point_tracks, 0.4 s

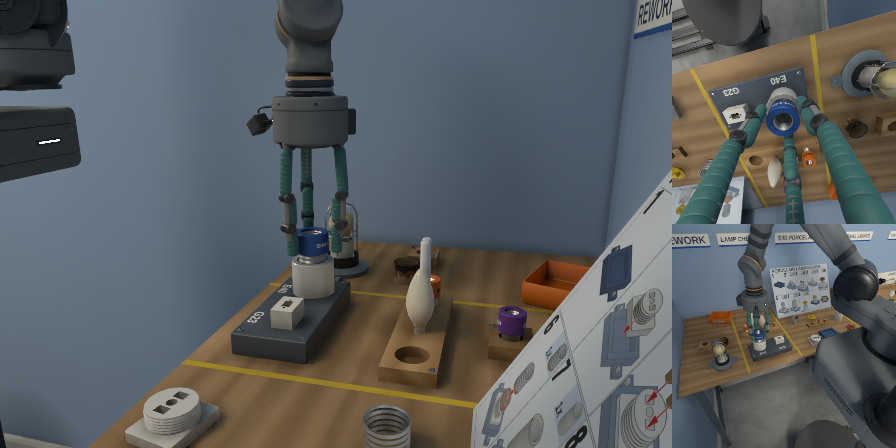R -33 23 746, 1 96 26, -21 -25 94, 55. Camera 326, -2 -96 -26
0: (310.1, 154.5, 0.715)
1: (316.5, 247.2, 0.711)
2: (307.5, 232.2, 0.782)

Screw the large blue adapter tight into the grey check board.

0: (309.5, 154.6, 0.714)
1: (334.9, 242.9, 0.730)
2: (288.4, 236.4, 0.762)
